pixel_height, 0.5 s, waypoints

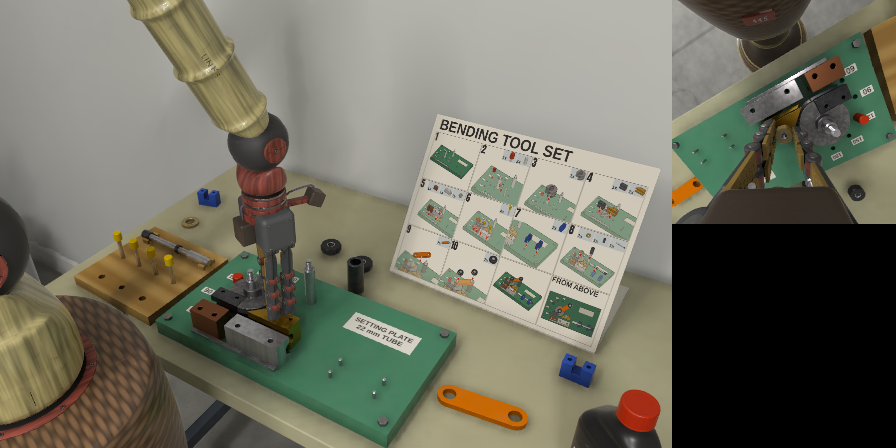R -115 650 769, 0 100 0, -52 0 86, 27. Base. Camera 754, -2 55 83, 100 3 0

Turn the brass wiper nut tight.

R274298103500542500473 B500500500
